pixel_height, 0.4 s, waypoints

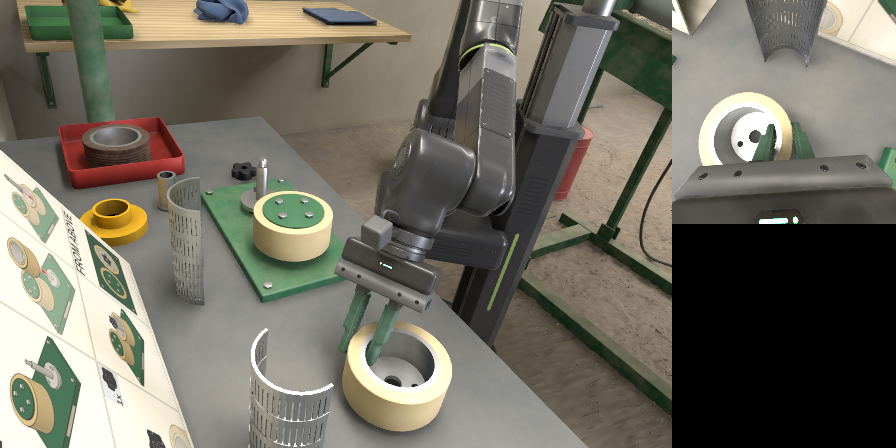R 79 444 406, -25 87 -43, -88 -1 48, 23. Camera 494, 6 56 83, 99 -11 0

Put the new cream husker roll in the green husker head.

R322232142499534499477
